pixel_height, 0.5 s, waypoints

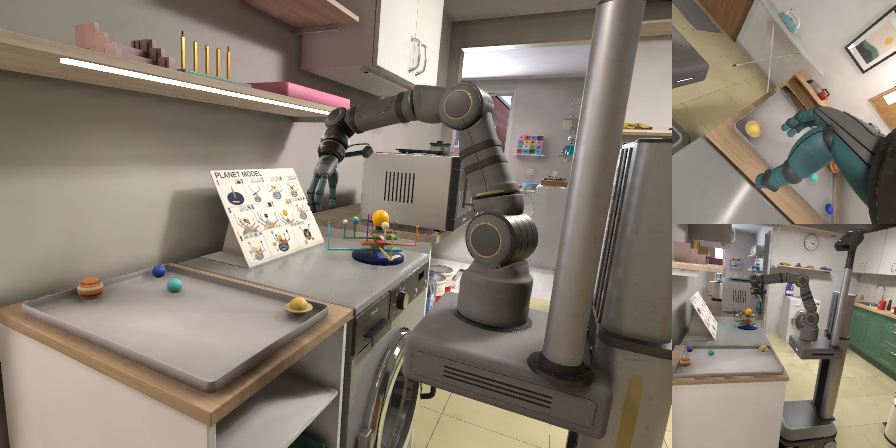R -20 129 924, 1 100 -1, -41 -1 -91, 69, tips 13 -1 104, 18 80 105, 4 80 105. Base. Camera 348, 1 18 98, 100 -5 0

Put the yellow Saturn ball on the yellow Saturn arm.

R298285067499417501501t500501500i500500500m500500500 B500500500
